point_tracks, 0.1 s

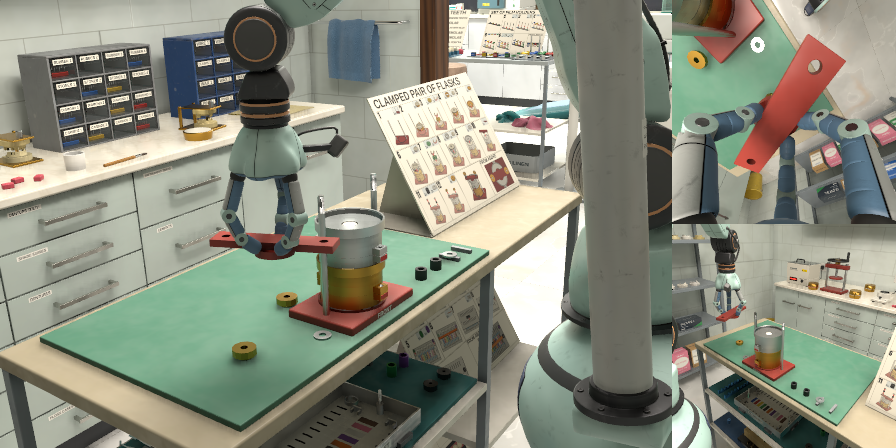R -80 21 924, 3 95 32, -25 32 -92, 36, tips 0 -32 146, 15 15 144, -18 15 144. Base. Camera 499, -4 -95 -32
0: (266.3, 146.9, 0.886)
1: (279.0, 232.5, 0.950)
2: (264.6, 247.4, 0.899)
3: (0.000, -0.032, 0.146)
4: (0.015, 0.015, 0.144)
5: (-0.018, 0.015, 0.144)
base: (0.000, 0.000, 0.000)

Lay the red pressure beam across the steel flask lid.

0: (271.8, 119.9, 0.889)
1: (286.2, 209.1, 0.944)
2: (267.8, 218.1, 0.911)
3: (0.000, -0.005, 0.134)
4: (-0.008, -0.004, 0.126)
5: (0.006, -0.003, 0.128)
